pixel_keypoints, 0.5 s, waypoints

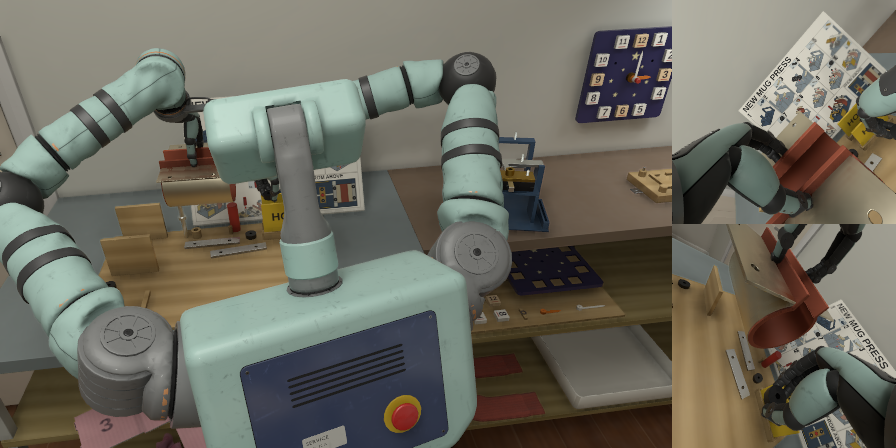R -134 -62 1050, 4 84 55, -65 -40 65, 17, tips 14 22 105, 17 52 106, 3 50 105. L -268 -135 1005, 3 84 54, 9 54 -84, 46, tips 13 -8 105, 17 -66 105, 3 -67 105. Base. Camera 688, -3 -84 -54

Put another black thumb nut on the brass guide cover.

R430368502439454506432448497t501518495i499486495m500497499 L352300501361400507365383495t501483498i500511498m500506499 B485387467
